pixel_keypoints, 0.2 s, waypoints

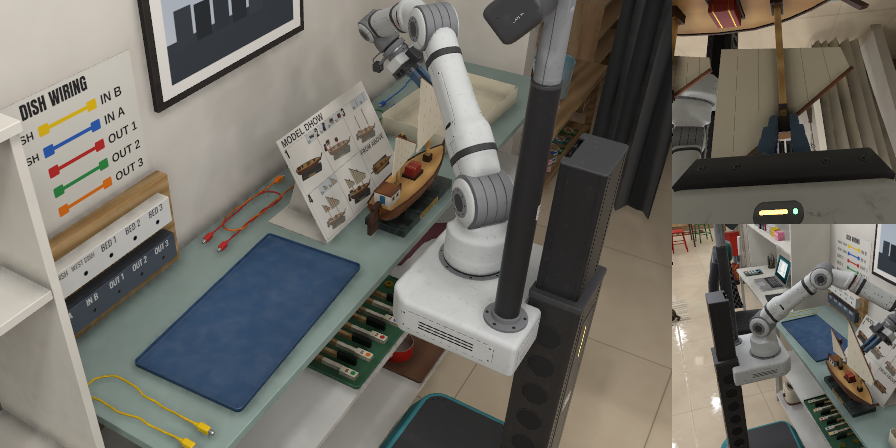R 252 -363 2049, 67 74 1, 53 -49 69, 15. Base. Camera 1224, 0 -81 -58

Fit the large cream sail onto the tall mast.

R563250502591301504594297499
